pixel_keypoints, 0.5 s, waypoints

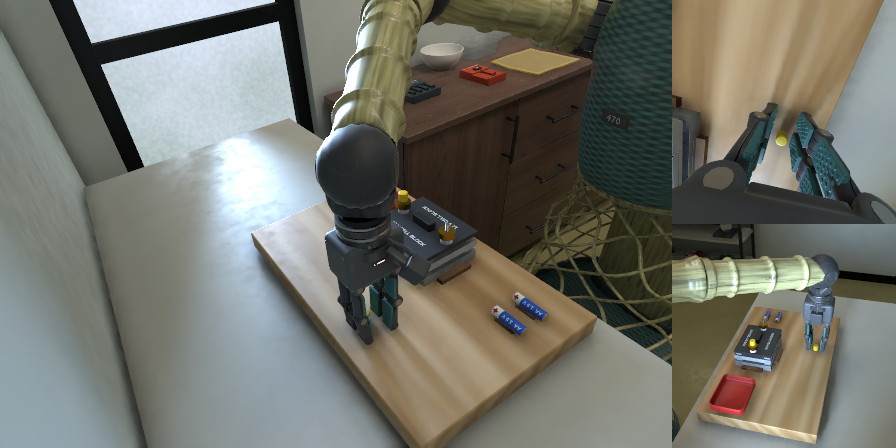R 48 125 583, 11 80 59, -85 39 -36, 28. Camera 504, -11 -80 -60

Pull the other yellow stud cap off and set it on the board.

R526482439
